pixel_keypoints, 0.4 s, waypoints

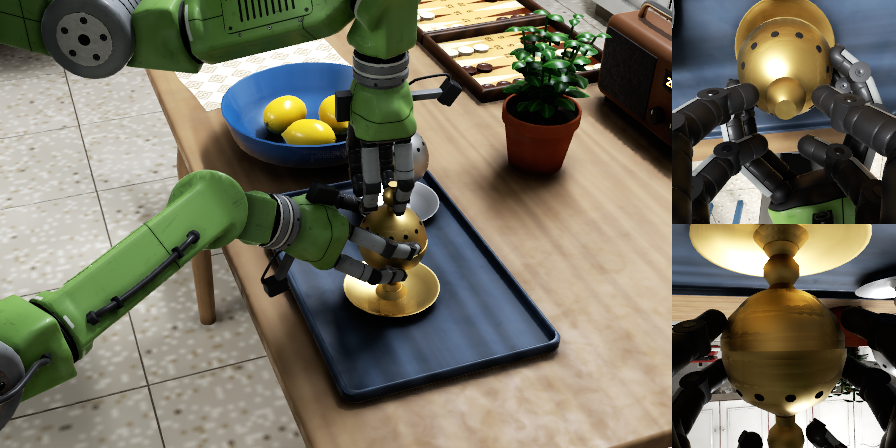R 56 22 1116, 75 15 65, -51 -49 71, 70, tips 19 -43 146, 18 43 147, -18 44 146, -18 -44 146. L 49 -35 1080, 1 82 58, 19 57 -80, 32, tips 19 24 147, 18 -23 147, -18 -18 145, -18 18 145. Camera 754, -1 -82 -58

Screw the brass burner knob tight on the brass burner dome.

R469504500567556500526499500t500500500i500500499m500464492r500534493 L553325489569470502532456478t500499500i500500500m500495501r500505501
